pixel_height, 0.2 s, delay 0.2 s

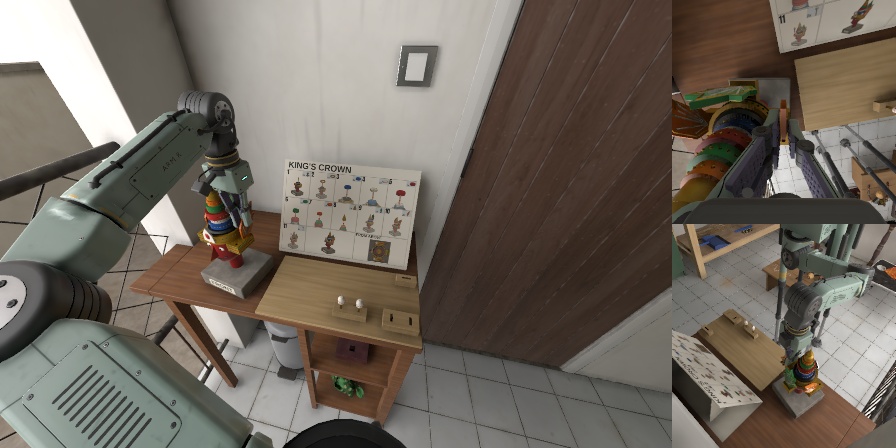R -229 350 474, 2 100 4, 91 0 -41, 9. Camera 567, 0 61 79, 100 0 0

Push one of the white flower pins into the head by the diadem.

R242216220500500500507
